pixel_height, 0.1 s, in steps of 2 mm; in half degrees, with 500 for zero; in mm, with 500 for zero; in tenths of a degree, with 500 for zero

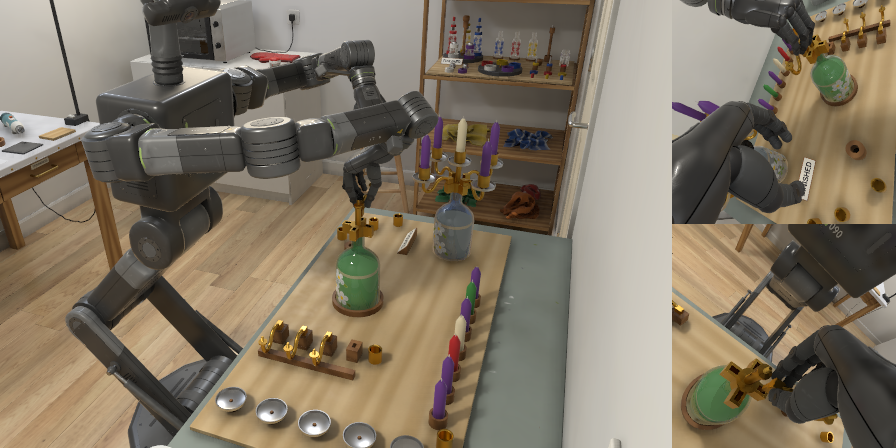R 46 552 1118, 0 100 1, -96 0 29, 5, tips 16 35 124, 21 56 126, 4 54 125, -13 53 122, -27 51 109. L 68 515 1370, 0 100 0, -33 0 94, 47, tips 14 -16 124, 24 -78 125, 6 -77 125, -10 -40 66, -21 -39 60. Base. Camera 1571, -1 48 88, 100 2 0

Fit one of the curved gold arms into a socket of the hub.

R360201508500502500495t499523491i499483493m500496498r501495497l500500500 L366142528500500500499t500500500i500500500m500500500r500499499l500500500 B500500500
